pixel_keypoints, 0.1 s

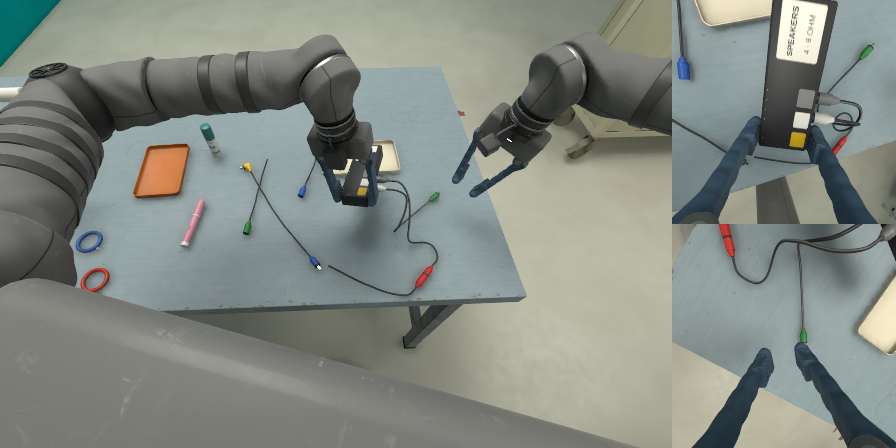R 273 -86 642, -18 48 86, -72 -66 22, 28. L 38 -59 621, 22 56 80, 93 13 -35, 56. Camera 612, 0 -53 -85

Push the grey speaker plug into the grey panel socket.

R652365549636439535618420546 L526410492543470520510475482
